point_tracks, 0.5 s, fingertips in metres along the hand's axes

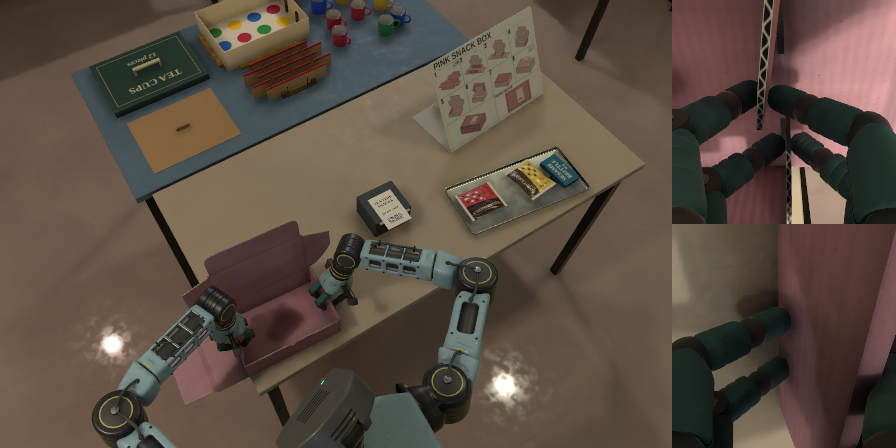R -24 205 1566, -26 63 73, -84 22 -49, 6, tips 19 -3 125, 19 19 128, -19 18 128, -19 -3 127. L -262 299 1492, 3 53 85, -90 37 -20, 2, tips 18 -2 124, 19 -20 130, -19 -6 126, -19 12 128. Base. Camera 2224, -2 -52 -85
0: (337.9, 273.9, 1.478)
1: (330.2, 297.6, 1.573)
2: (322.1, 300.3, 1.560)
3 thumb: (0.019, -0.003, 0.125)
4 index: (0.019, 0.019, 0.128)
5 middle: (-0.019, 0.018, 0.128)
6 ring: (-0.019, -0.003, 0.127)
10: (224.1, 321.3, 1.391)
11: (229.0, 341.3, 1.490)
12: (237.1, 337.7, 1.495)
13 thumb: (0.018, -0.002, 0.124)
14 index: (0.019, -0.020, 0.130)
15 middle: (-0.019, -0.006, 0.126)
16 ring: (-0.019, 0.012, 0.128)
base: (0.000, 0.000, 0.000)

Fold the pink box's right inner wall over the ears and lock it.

0: (337.1, 274.5, 1.475)
1: (330.1, 298.1, 1.570)
2: (323.7, 300.4, 1.561)
3 thumb: (0.019, 0.000, 0.124)
4 index: (0.019, 0.007, 0.125)
5 middle: (-0.019, 0.005, 0.123)
6 ring: (-0.019, 0.015, 0.116)
10: (202.5, 319.1, 1.322)
11: (213.3, 338.2, 1.425)
12: (225.4, 332.0, 1.428)
13 thumb: (0.018, 0.011, 0.128)
14 index: (0.019, -0.017, 0.130)
15 middle: (-0.019, -0.013, 0.128)
16 ring: (-0.019, 0.014, 0.129)
